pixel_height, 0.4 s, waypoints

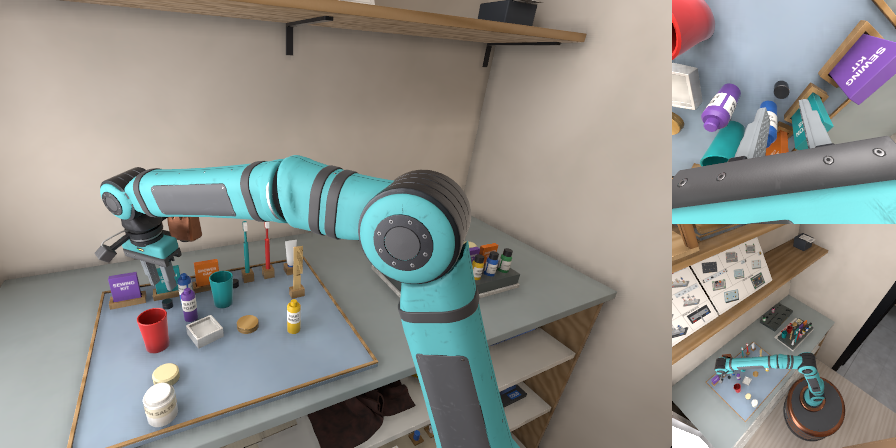R -367 476 674, 5 99 13, -94 0 34, 37. Camera 557, 2 42 91, 100 -5 0

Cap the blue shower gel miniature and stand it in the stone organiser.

R166300026500499500500
